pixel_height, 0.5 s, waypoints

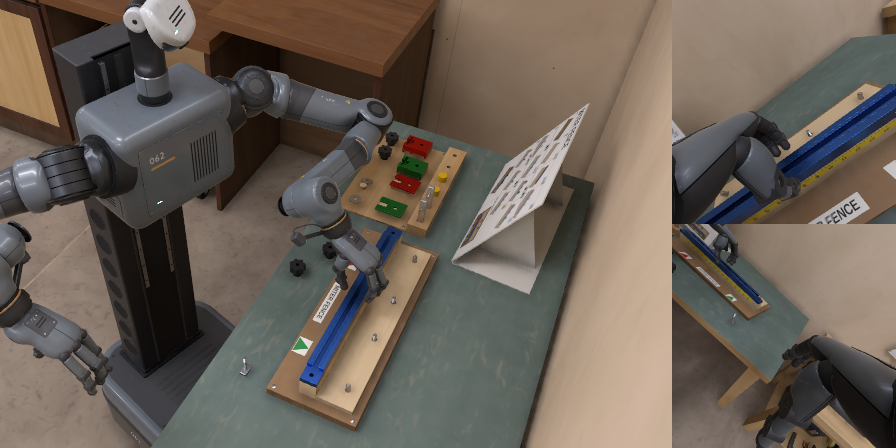R -386 997 660, 0 100 0, 95 0 -30, 96, tips 17 -13 122, 29 106 123, 6 107 125, -18 107 121. L 108 1101 929, 3 100 -8, -90 6 44, 42, tips 17 -18 123, 26 -76 125, 6 -76 124, -13 -41 66. Camera 1179, 4 70 71, 100 -6 0

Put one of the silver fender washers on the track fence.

R070361183t500500500i500500500m500500500r500500500 L357285086500500499505t500507502i501491502m500509497r500500500
